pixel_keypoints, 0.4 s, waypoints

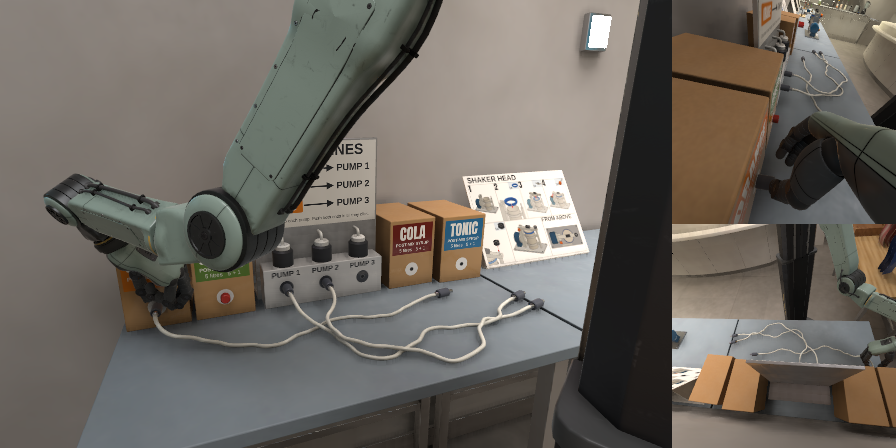R -367 154 795, -24 80 56, 97 17 16, 32, tips 19 31 148, 31 82 150, 8 82 150, -13 48 78. Base. Camera 438, -1 -97 -26

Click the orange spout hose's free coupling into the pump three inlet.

R367541478353596494374605488t500500500i500500500m500500500r500500501 B500500500
